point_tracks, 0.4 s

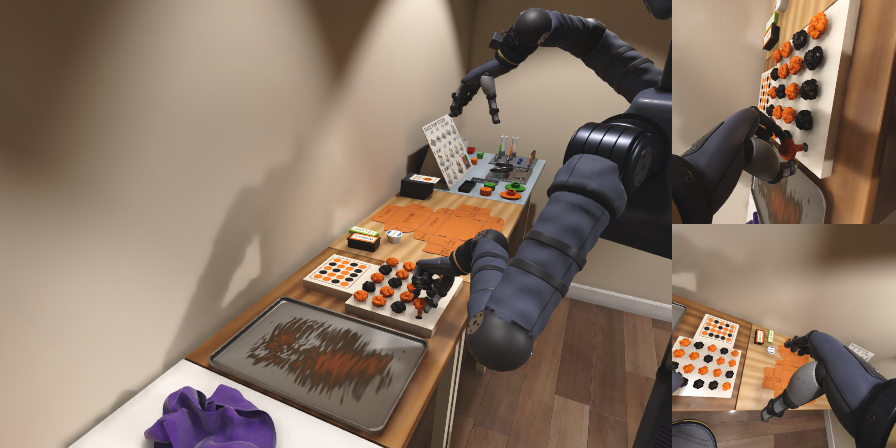R 329 -259 1106, -1 92 39, -66 -30 69, 96, tips 15 -12 123, 21 106 124, 4 106 125, -13 107 122, -28 104 102. L 202 184 1098, -47 87 15, 40 36 -84, 20, tips 15 -22 124, 15 -69 125, 7 -45 63, -11 -43 56, -22 -42 51. Base. Camera 673, 1 -92 -40
0: (479.4, 61.2, 1.058)
1: (494.7, 117.9, 1.066)
2: (452.7, 111.1, 1.146)
3: (0.015, -0.012, 0.123)
4: (0.021, 0.106, 0.124)
5: (0.004, 0.106, 0.125)
6: (-0.013, 0.107, 0.122)
7: (-0.028, 0.104, 0.102)
10: (446.0, 257.1, 1.080)
11: (425.4, 305.1, 1.081)
12: (415.9, 296.5, 1.115)
13: (0.015, -0.022, 0.124)
14: (0.015, -0.069, 0.125)
15: (0.007, -0.045, 0.063)
16: (-0.011, -0.043, 0.056)
17: (-0.022, -0.042, 0.051)
base: (0.000, 0.000, 0.000)

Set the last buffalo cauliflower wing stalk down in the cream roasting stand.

10: (445.0, 262.2, 1.086)
11: (422.6, 308.2, 1.093)
12: (416.6, 302.7, 1.114)
13: (0.016, -0.031, 0.122)
14: (0.016, -0.060, 0.123)
16: (-0.010, -0.043, 0.056)
17: (-0.021, -0.041, 0.051)
